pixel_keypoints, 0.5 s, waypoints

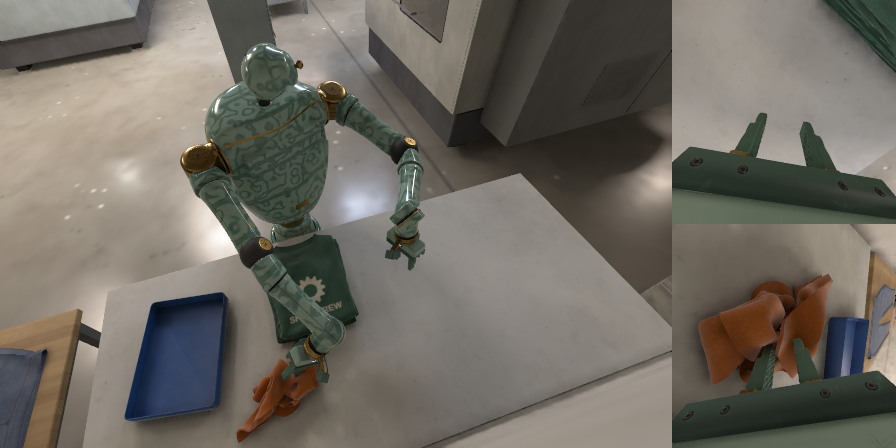R -134 442 929, -56 73 39, -67 -13 -73, 26. L 217 117 1001, 13 65 75, -63 -53 57, 46. Base. Camera 1853, -7 -61 -79

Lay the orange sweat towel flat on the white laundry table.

R476687500458720494450723506 L568518500 B500500500
